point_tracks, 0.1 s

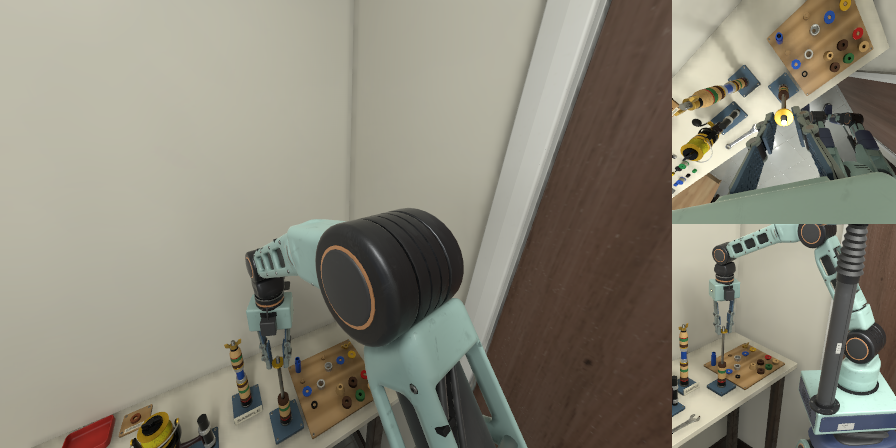R -150 345 575, 0 94 35, 99 -4 9, 30. Base. Camera 799, 0 -93 -37
0: (271.9, 320.7, 0.533)
1: (266.8, 358.3, 0.573)
2: (286.5, 356.5, 0.577)
base: (0.000, 0.000, 0.000)

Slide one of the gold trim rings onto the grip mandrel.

0: (275.0, 329.3, 0.565)
1: (269.7, 368.8, 0.592)
2: (287.2, 367.1, 0.596)
